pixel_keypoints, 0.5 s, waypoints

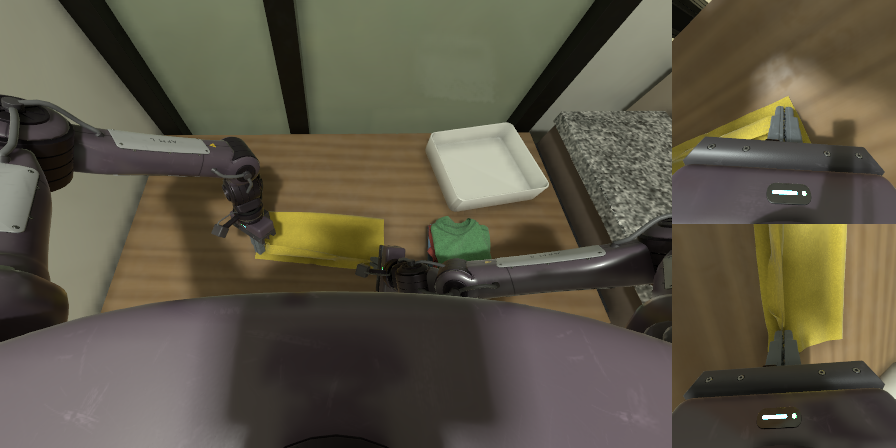R 105 102 726, -23 -6 97, 8 -100 -4, 2. L -210 67 744, -1 72 70, -80 -42 42, 1. Base. Head 0 64. Camera 722, 0 -43 -90

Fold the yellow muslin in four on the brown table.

R557571506537559505538552505 L414488505422533502425537507 B500500500
